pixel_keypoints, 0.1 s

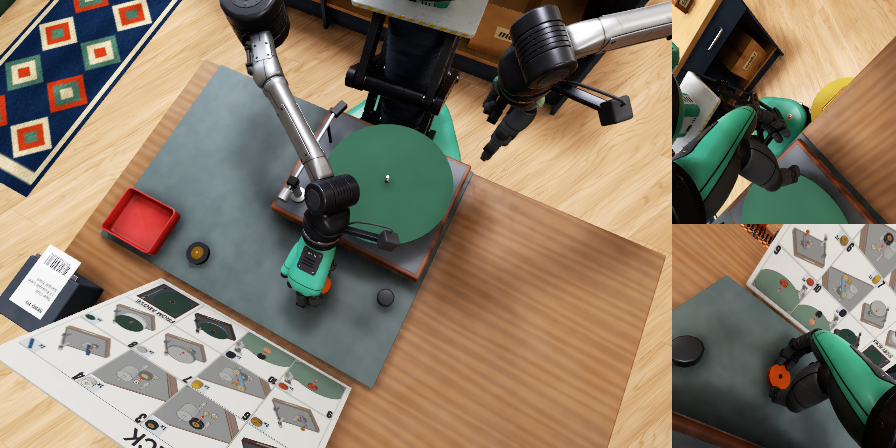R -29 111 717, 6 30 95, -47 85 -24, 30, tips 15 22 125, 24 67 125, 6 67 125, -10 43 56, -22 42 50. L 255 -127 620, -20 56 80, -61 57 -55, 43, tips 15 -18 124, 24 -75 125, 6 -75 125, -10 -40 66, -21 -39 59. Base. Camera 1588, -6 -30 -95

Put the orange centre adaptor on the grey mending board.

R476571502488576500479601504t501511498i499495500m500494499r500500500l501500500 L703284500649394501664367500t500500500i500501500r500500500l500500500 B500500500
